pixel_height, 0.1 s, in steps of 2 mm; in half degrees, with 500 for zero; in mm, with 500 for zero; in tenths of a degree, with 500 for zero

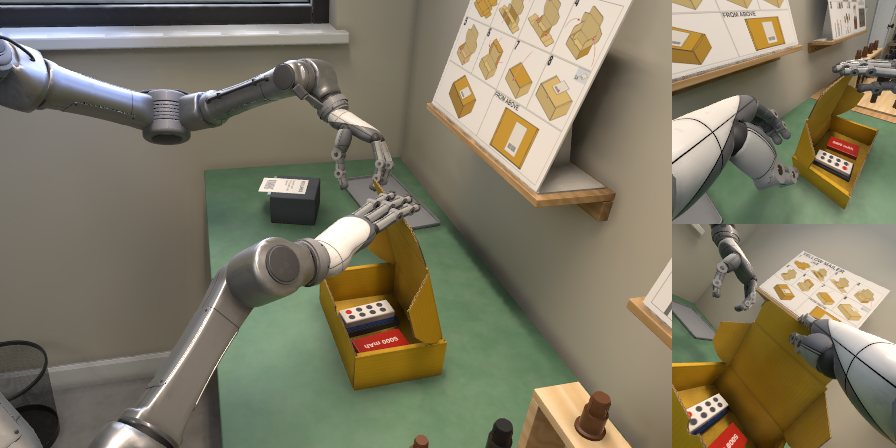R 69 500 729, 49 77 41, 52 -63 57, 42, tips 30 105 101, 29 159 99, 5 166 109, -19 157 104. L 59 473 963, -2 87 -48, -95 13 27, 44, tips 14 -21 134, 25 -81 136, 7 -81 135, -11 -81 131. Base. Camera 1495, 2 51 86, 100 -3 0

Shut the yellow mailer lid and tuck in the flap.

R364278482502500490487t500500500i500496505m500499501r500499502 L358182511500500500501t500500500i500500500r500500500 B500500500
